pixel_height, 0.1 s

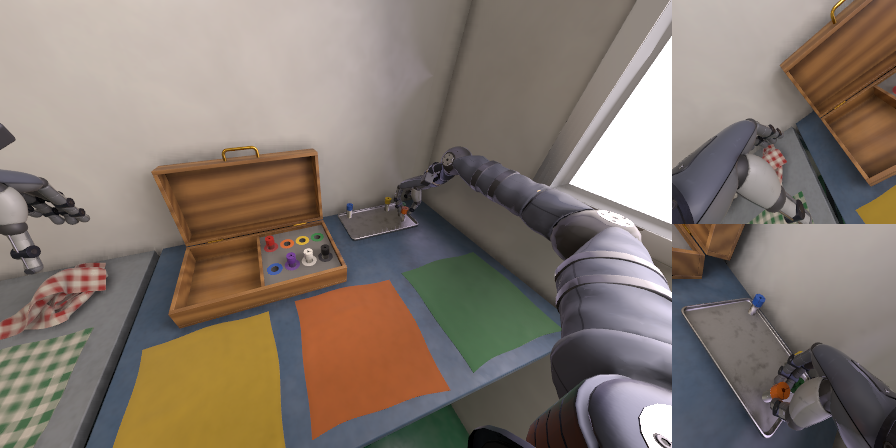R 233 419 631, 0 100 0, -67 0 74, 16, tips 15 30 124, 24 61 125, 6 60 125, -9 40 58, -21 40 53. L -423 223 258, 0 100 0, 34 0 -94, 96, tips 15 12 123, 21 -106 124, 4 -106 125, -13 -107 122, -28 -104 102. Base. Head -20 37. Camera 478, 0 61 80, 100 0 0

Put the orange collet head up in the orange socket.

R405203081500500500485t501510497i499496499m500496499r499501499l500500499 L056237255t500500500i500500500m500500500l500500500 B500500500
